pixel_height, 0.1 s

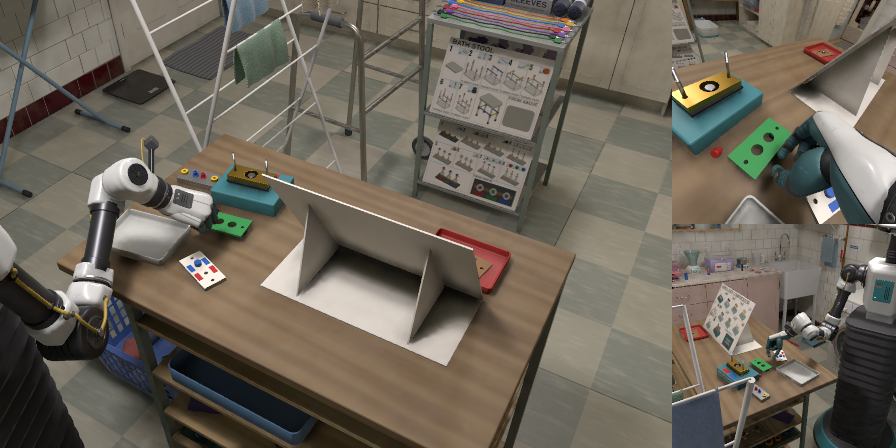R -297 931 1104, 3 92 40, 100 0 -9, 2, tips 15 34 123, 16 59 124, 7 43 72, -10 40 64, -21 40 58. Base. Camera 993, 0 65 76, 100 1 0

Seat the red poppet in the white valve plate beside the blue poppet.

R206208063493505501509t499494501i499506501m500500501r500500501l500500501 B500500500
